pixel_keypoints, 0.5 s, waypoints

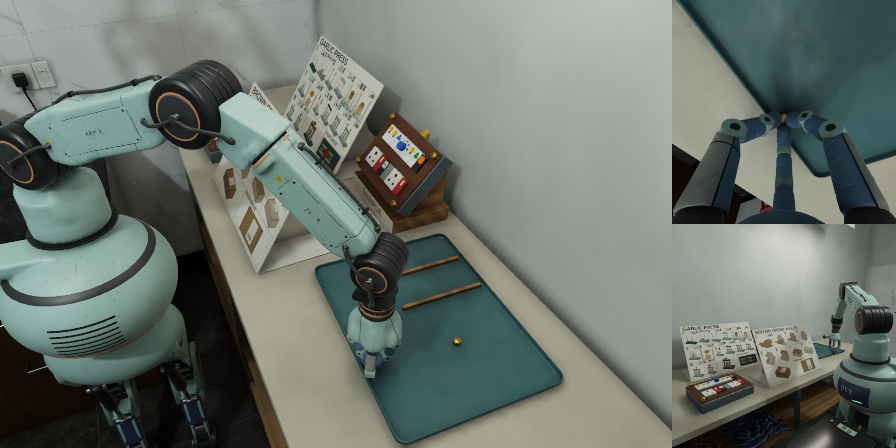R 65 252 887, 0 77 64, 77 41 -49, 7, tips 0 -11 146, 9 6 146, -10 6 146. Base. Camera 792, 0 -77 -64

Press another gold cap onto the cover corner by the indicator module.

R540642502530696504544711501t500499500i500500500m500500500 B500500500
